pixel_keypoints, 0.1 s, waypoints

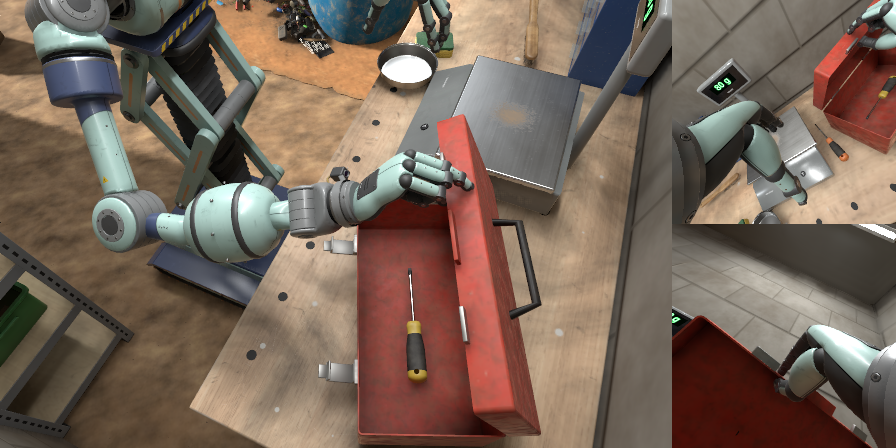R 162 -45 584, 98 21 1, 12 -53 -84, 1, tips 16 33 122, 17 53 124, 7 45 63, -10 43 56. L 108 -307 740, 4 52 85, -91 -33 24, 96, tips 15 12 123, 21 -106 124, 4 -106 125, -13 -107 122. Camera 803, -4 -52 -85

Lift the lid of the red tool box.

R554414494643448489648437495t500505499i502489495m500500500r500500500 L573123500533207500600231500
